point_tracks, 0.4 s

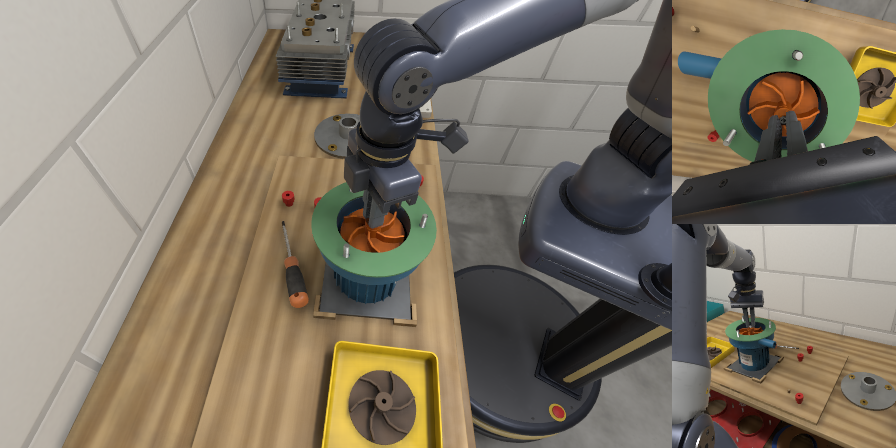R 55 -13 517, -2 62 79, 37 73 -57, 9. Base. Camera 596, 0 -62 -78
0: (382.6, 150.3, 0.423)
1: (368.2, 206.9, 0.525)
2: (376.9, 221.2, 0.509)
base: (0.000, 0.000, 0.000)

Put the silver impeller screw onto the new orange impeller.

0: (383.2, 150.5, 0.424)
1: (377.5, 209.6, 0.523)
2: (370.8, 218.3, 0.513)
